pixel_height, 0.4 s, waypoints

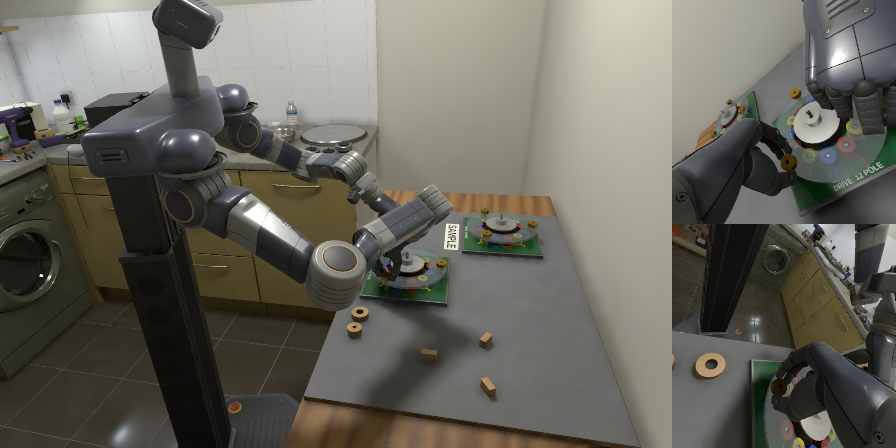R 83 631 960, 0 100 0, -69 0 72, 21, tips 15 29 124, 23 65 125, 6 64 126, -10 40 66, -21 39 60. L 117 632 1104, 0 100 0, -97 0 24, 21, tips 15 -29 125, 23 -65 125, 6 -64 126, -10 -40 66, -21 -39 60. Base. Camera 707, -3 45 89, 100 6 0

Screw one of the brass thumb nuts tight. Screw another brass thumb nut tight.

R386273075500546500483t501511497i499496499m500494498r500500497l501500497 L393243075500542500482t502476491i499510497m499510495r500500495l501498495 B500500500
